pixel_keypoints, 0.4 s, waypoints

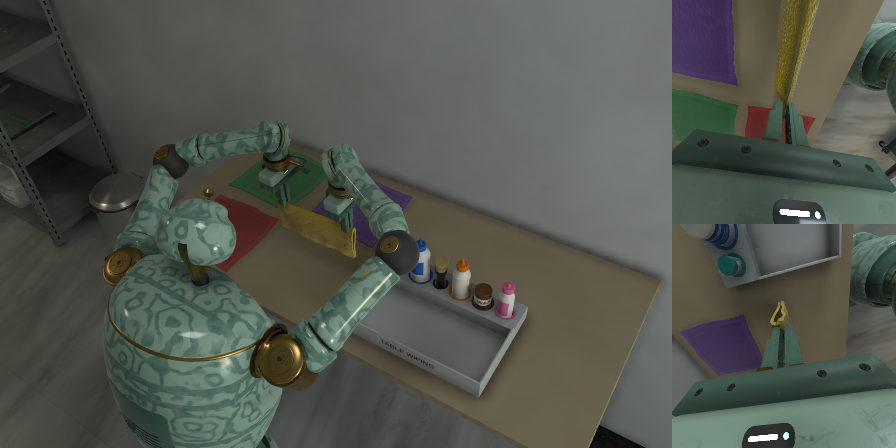R 28 5 1643, 8 71 70, -57 61 -55, 5. L -140 -66 1736, 8 71 70, -58 60 -55, 6. Base. Camera 1379, -8 -71 -70

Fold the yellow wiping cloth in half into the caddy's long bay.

R506449500511499499508505501 L441410500446465502450459499 B497407501
